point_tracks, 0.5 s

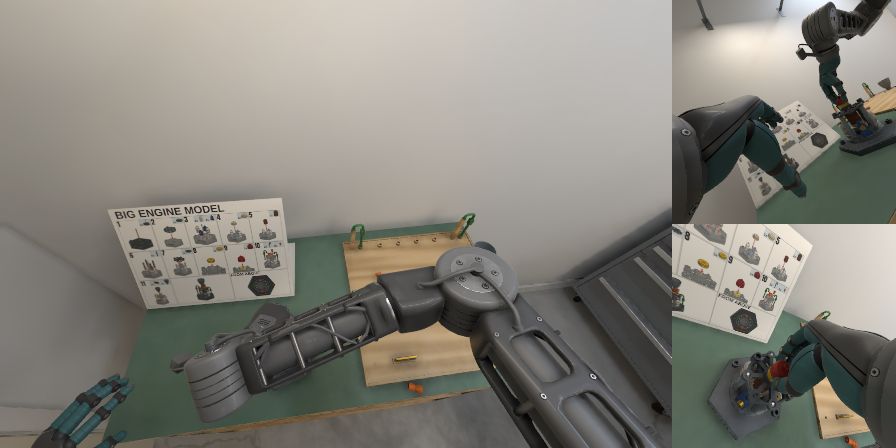R -136 236 542, 0 62 78, 25 -76 60, 24, tips 16 27 124, 24 65 126, 6 65 125, -10 43 56. L -390 344 456, 34 -13 93, -27 93 23, 96, tips 15 12 123, 21 -106 124, 4 -106 125, -13 -107 122. Base. Camera 721, 0 -62 -78
0: (258.7, 313.5, 0.448)
1: (267.6, 343.1, 0.529)
2: (275.8, 322.4, 0.555)
3: (0.016, 0.027, 0.124)
4: (0.024, 0.065, 0.126)
5: (0.006, 0.065, 0.125)
6: (-0.010, 0.043, 0.056)
10: (20.9, 485.5, 0.345)
11: (118.0, 436.0, 0.470)
12: (122.7, 387.6, 0.443)
13: (0.015, 0.012, 0.123)
14: (0.021, -0.106, 0.124)
15: (0.004, -0.106, 0.125)
16: (-0.013, -0.107, 0.122)
base: (0.000, 0.000, 0.000)

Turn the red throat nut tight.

0: (258.6, 313.0, 0.449)
1: (279.5, 341.7, 0.531)
2: (264.4, 322.8, 0.555)
3: (0.015, 0.022, 0.124)
4: (0.024, 0.073, 0.126)
5: (0.006, 0.071, 0.125)
6: (-0.010, 0.042, 0.058)
10: (20.8, 485.3, 0.345)
11: (118.0, 435.9, 0.470)
12: (122.6, 387.4, 0.443)
